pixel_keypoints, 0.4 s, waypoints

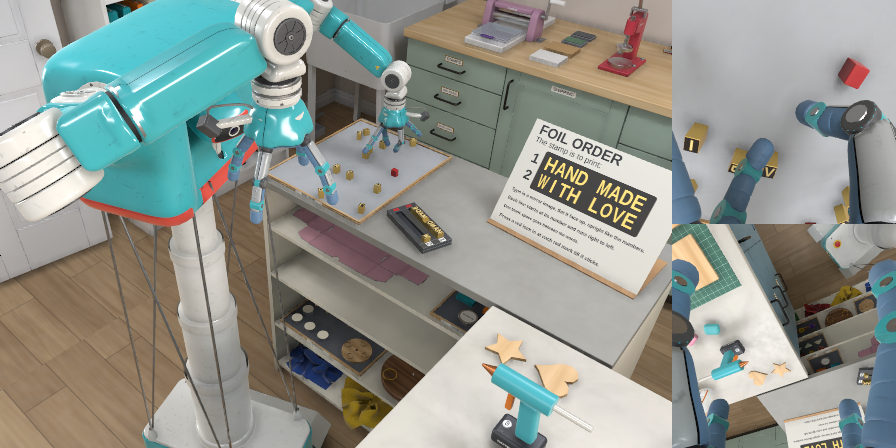R -73 -52 836, -1 79 61, 37 -56 74, 126, tips 0 -73 123, 72 0 123, 0 72 123, -72 0 123. L 162 -228 1816, 0 80 60, 49 53 -69, 26, tips 0 20 123, 96 0 108, 0 -20 123, -90 0 113. Base. Camera 990, 1 -79 -61

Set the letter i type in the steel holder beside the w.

R441318500r500500500 L549309542554367543541360538i500500500m500500500r496500496 B500500500
